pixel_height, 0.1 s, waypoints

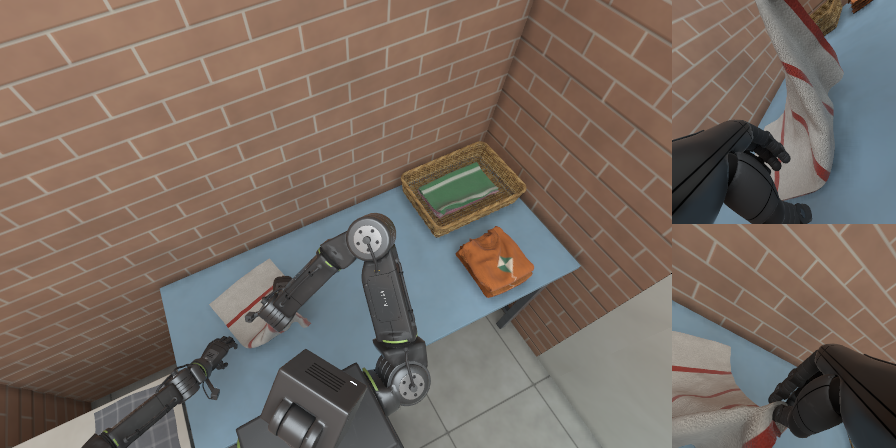R -223 1031 402, -1 100 7, -8 -7 99, 0, tips 9 34 103, 18 44 106, 1 44 106, -11 39 103, -24 40 92. L -422 1211 279, 7 98 16, -39 18 -91, 44, tips 13 -11 105, 18 -67 105, 3 -68 105, -10 -68 102, -23 -70 91. Base. Camera 1328, -6 85 52, 100 7 0

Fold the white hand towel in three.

R286296273504487501500t507524488i498484493m503490495r500500500 L228354117500500500501t500500500i500500500m500500500r500500500l500500500 B500501500
